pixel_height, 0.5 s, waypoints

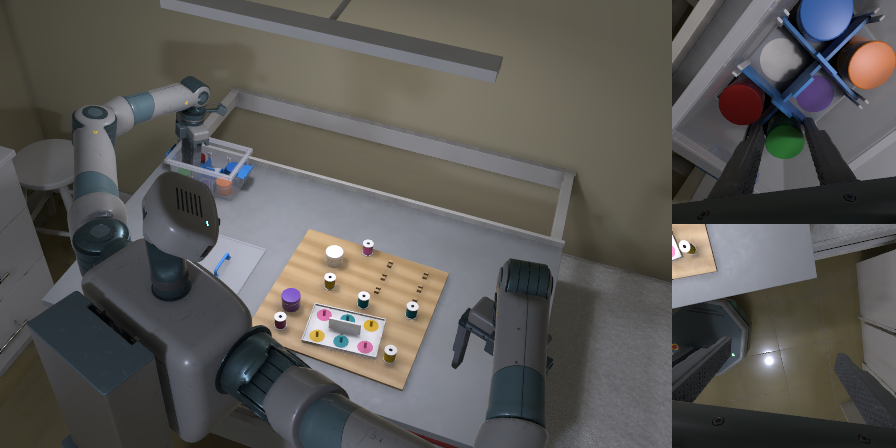R 321 1068 728, 0 100 0, 77 0 -64, 128. L -371 1383 1667, -12 99 -7, 53 0 -85, 49. Base. Camera 1431, 3 69 72, 100 -4 0

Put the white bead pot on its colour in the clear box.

R490381363500500500500 L187147123499500500500 B500500500
